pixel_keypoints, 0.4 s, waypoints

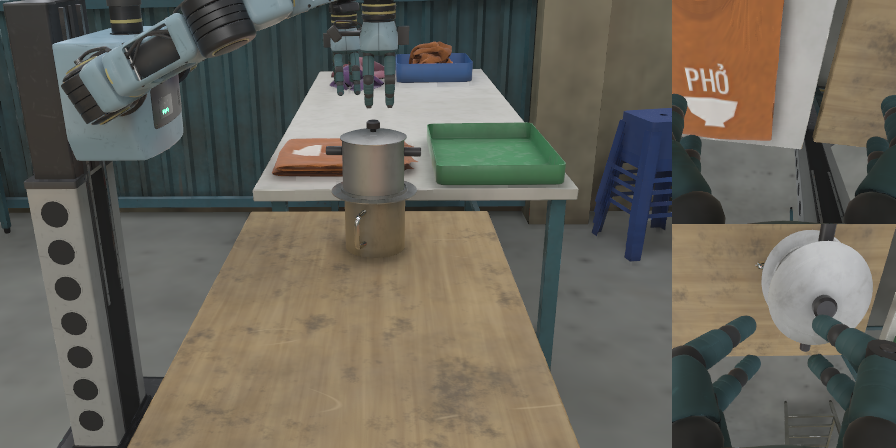R 79 -231 1280, 3 93 37, 6 -37 93, 42, tips 18 -29 131, 19 29 131, -19 28 131, -19 -28 131. L 25 -322 1651, 5 93 37, 5 37 -93, 112, tips 19 79 123, 19 -79 124, -19 -78 124, -19 78 124. Base. Camera 557, -3 -93 -36

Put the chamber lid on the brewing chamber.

R537185451537297453537288451t500500500i500501500m500501500r500500500 L508215499511302500508286500t500500500i500499500m500500500r500500500
